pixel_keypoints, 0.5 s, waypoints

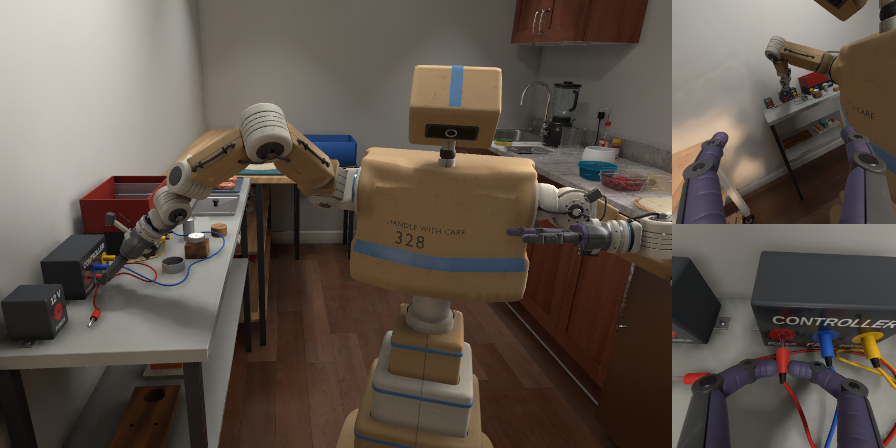R -518 121 1063, -71 68 17, -10 -34 94, 8, tips 0 -14 130, 0 11 131. L 347 21 892, -99 -2 17, 17 -6 98, 126, tips 0 75 146, 0 -74 147. Base. Camera 525, 3 -94 -34

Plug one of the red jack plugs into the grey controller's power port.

R300525499265582502267577495t500523481i500468471 L751517500 B500500500
